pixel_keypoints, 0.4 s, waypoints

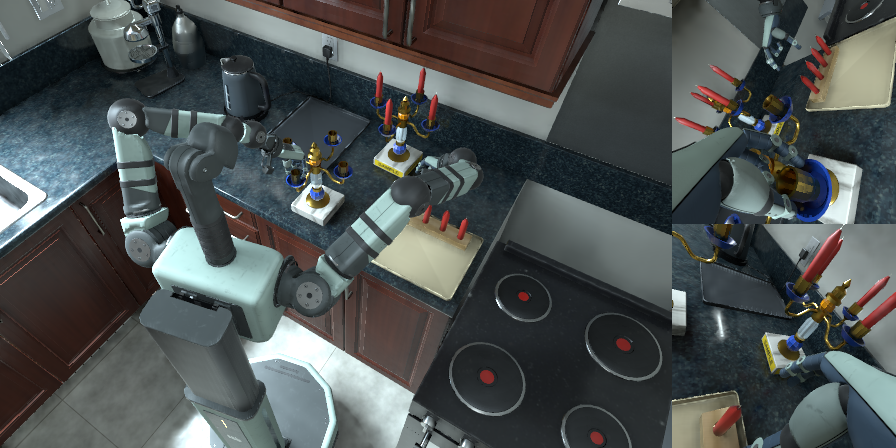R 262 -128 1403, -24 63 74, -12 -78 62, 74, tips 12 -4 104, 20 83 105, 5 83 105, -8 34 55. L -116 -144 1349, 2 62 79, -90 36 -26, 7, tips -4 -25 104, 28 -53 105, 5 -37 59, -8 -36 52. Base. Camera 1212, -1 -62 -78

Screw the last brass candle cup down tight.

R602390500590454498582416502t500499500i500499500m500500500r500500500 L455377500453428499465421501t517508500i484491500m500500499r500500500 B500500500
